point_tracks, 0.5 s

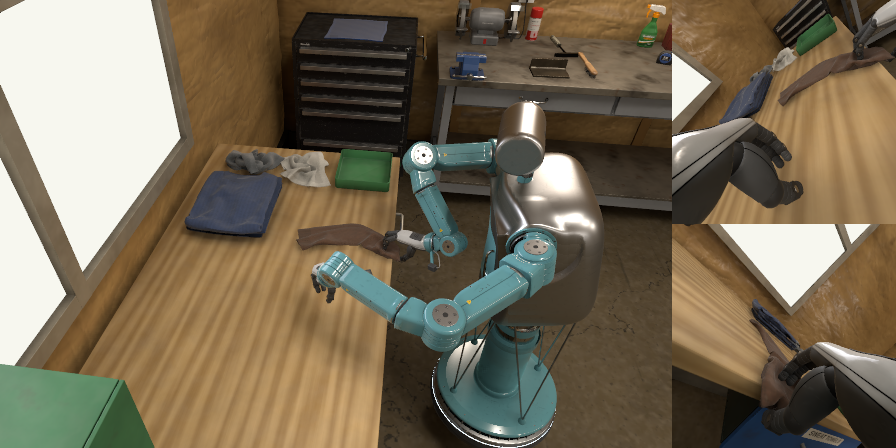R 192 94 1698, -41 50 76, -73 -68 5, 48, tips 15 17 124, 21 78 125, 4 82 125. L -30 196 1447, 0 77 64, 44 58 -69, 31, tips 15 -24 124, 21 -70 125, 4 -70 125. Base. Camera 1979, 1 -77 -64
0: (411.9, 233.9, 1.606)
1: (400.3, 258.3, 1.696)
2: (385.3, 244.3, 1.700)
3: (0.015, 0.017, 0.124)
4: (0.021, 0.078, 0.125)
5: (0.004, 0.082, 0.125)
10: (324.0, 261.8, 1.370)
11: (328.3, 298.5, 1.429)
12: (320.6, 286.4, 1.464)
13: (0.015, -0.024, 0.124)
14: (0.021, -0.070, 0.125)
15: (0.004, -0.070, 0.125)
base: (0.000, 0.000, 0.000)

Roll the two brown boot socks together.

0: (411.9, 233.9, 1.607)
1: (399.5, 257.6, 1.697)
2: (386.1, 245.1, 1.700)
3: (0.016, 0.024, 0.124)
4: (0.021, 0.072, 0.125)
5: (0.004, 0.079, 0.125)
10: (324.0, 261.8, 1.370)
11: (328.4, 298.6, 1.429)
12: (320.6, 286.4, 1.465)
15: (0.004, -0.069, 0.125)
